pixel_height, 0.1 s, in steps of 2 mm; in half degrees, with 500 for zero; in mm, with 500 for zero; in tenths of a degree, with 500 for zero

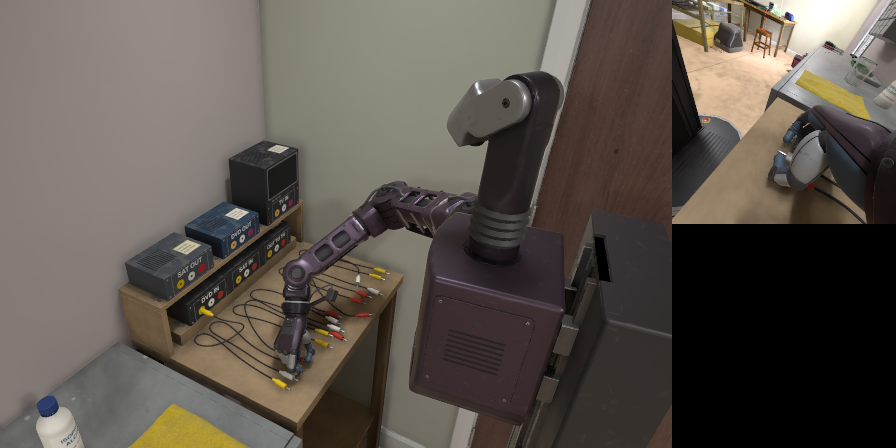R -44 808 739, 30 94 -15, -45 0 -89, 10, tips 15 23 90, 14 56 92, 5 37 62, -8 34 55, -18 33 49. Base. Camera 1619, 1 51 86, 100 -3 0

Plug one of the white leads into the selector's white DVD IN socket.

R305370401500500500499t500499500i500500500m500500500r500500500l500500500
